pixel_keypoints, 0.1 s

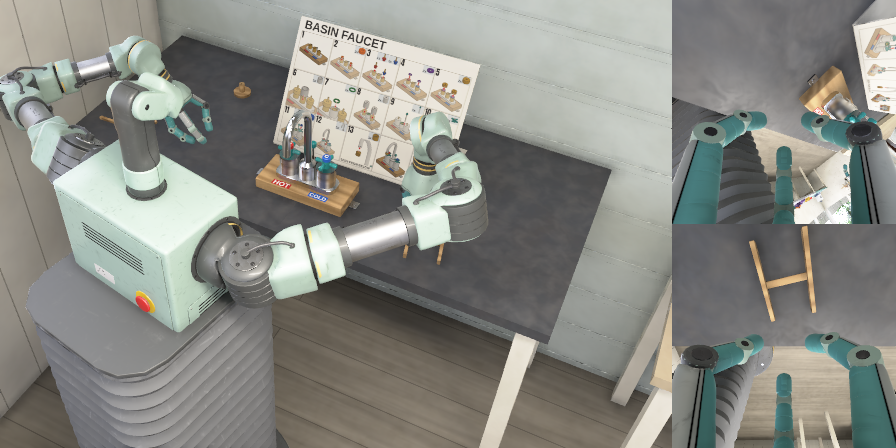R 184 -13 1757, -3 71 71, 56 60 -57, 50, tips 0 -32 146, 29 17 146, -29 17 146. L -334 -220 1947, 50 71 50, 58 -70 41, 42, tips 0 29 146, 25 -14 147, -25 -14 147. Base. Camera 2205, 3 -71 -71

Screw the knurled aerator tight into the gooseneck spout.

R587429500571475501592504499t500500500i500500500m500500500 L324316498354361509334386508t500500500i500500500m500500500 B500500500
